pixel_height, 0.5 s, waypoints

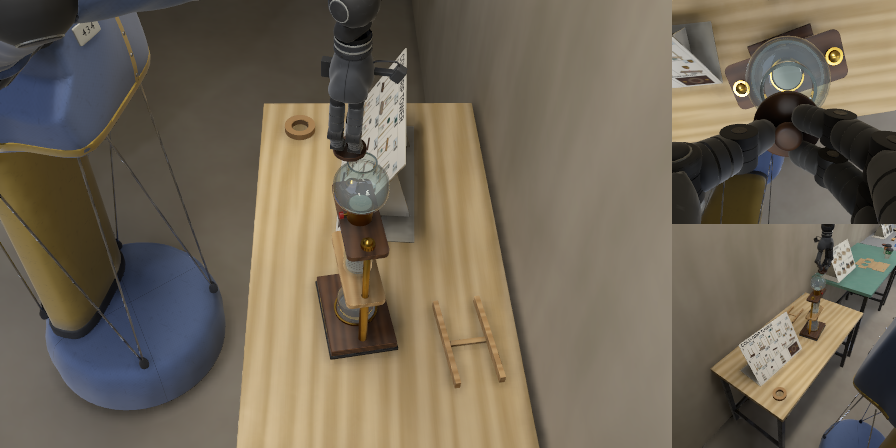R 30 883 970, 0 100 1, -22 0 -97, 10, tips 0 -17 177, 15 15 178, -15 15 179. Base. Camera 1421, 0 75 66, 100 -1 0

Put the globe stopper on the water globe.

R351135535500500500490t500509496i500495498m500492497
